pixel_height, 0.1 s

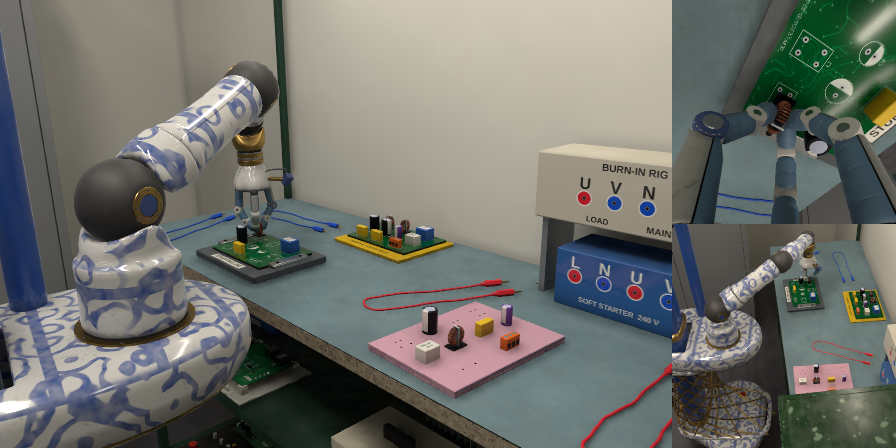R -200 383 1357, 2 100 2, -76 3 -65, 5, tips 0 -15 146, 5 6 144, -6 6 145. Base. Camera 444, -1 27 96, 100 3 0

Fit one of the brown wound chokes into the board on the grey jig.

R257225060502499499511t500523486i477484481m523484480 B500500500
